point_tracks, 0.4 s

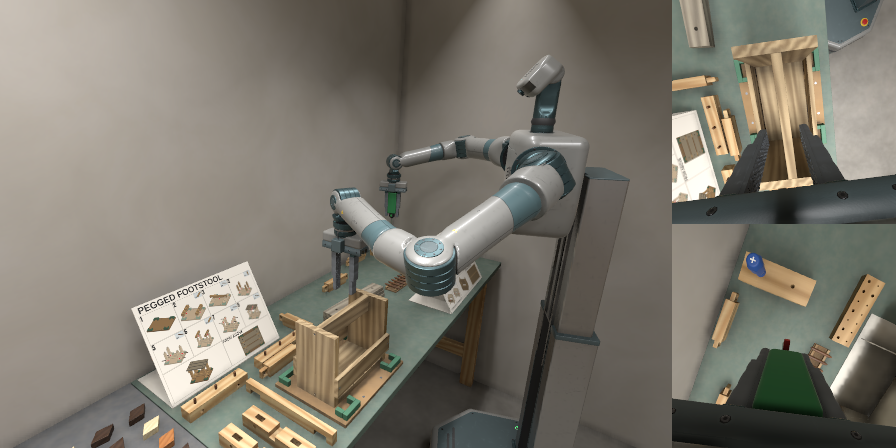R 280 -50 1921, 0 95 30, 94 11 -33, 42. L 25 184 1122, -1 95 30, 80 18 -57, 45. Base. Camera 823, 1 -95 -31
0: (392.2, 189.4, 1.884)
1: (384.9, 212.3, 1.931)
2: (397.1, 213.6, 1.911)
10: (344.1, 247.7, 1.087)
11: (352.7, 289.3, 1.104)
12: (334.6, 283.2, 1.140)
base: (0.000, 0.000, 0.000)

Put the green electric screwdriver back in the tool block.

0: (397.0, 190.2, 1.976)
1: (391.2, 211.9, 2.026)
2: (400.4, 213.4, 2.001)
10: (344.2, 247.6, 1.086)
11: (352.8, 289.1, 1.104)
12: (334.7, 283.0, 1.140)
